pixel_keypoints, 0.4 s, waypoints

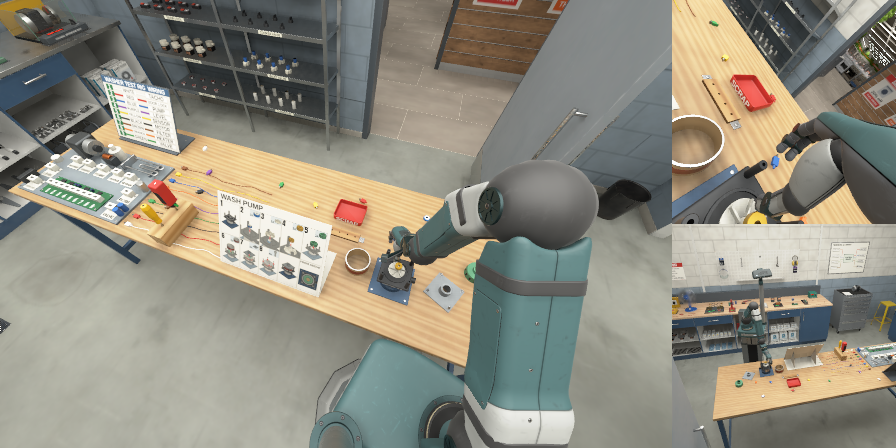R 200 85 854, 0 56 83, 0 -83 56, 56, tips 15 10 125, 24 81 126, 6 81 126. Base. Head 35 56. Camera 915, 0 -56 -83

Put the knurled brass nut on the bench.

R567516485561556492558532482t500505499i500492500m500492500 B500500500 E500500
